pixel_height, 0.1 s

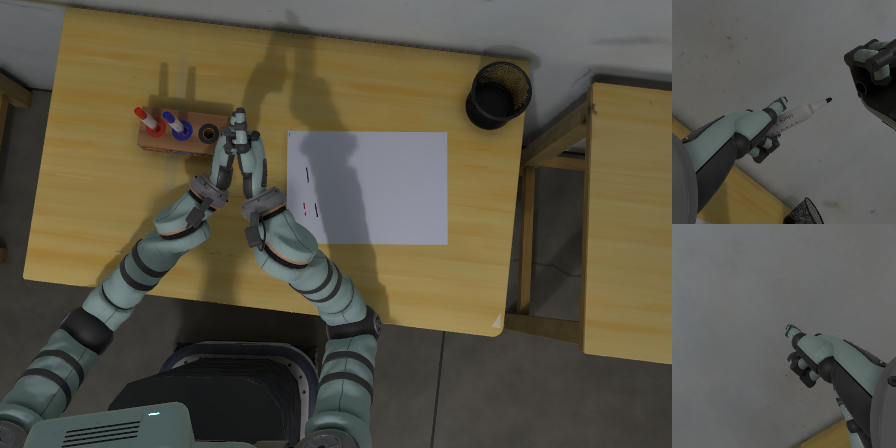R -186 1036 223, -89 -16 44, 45 -9 89, 0, tips 45 84 66, 20 40 48, 4 38 46. L -106 1163 238, 96 -19 21, 22 5 -97, 0, tips 54 -81 66, 19 -35 49, 4 -38 46. Base. Camera 1398, 0 100 9, 100 0 0

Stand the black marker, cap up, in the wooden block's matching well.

R204131362t501500500i500504498m500505498 L273140252499500494500t500500501i501496497m500495497 B500500500
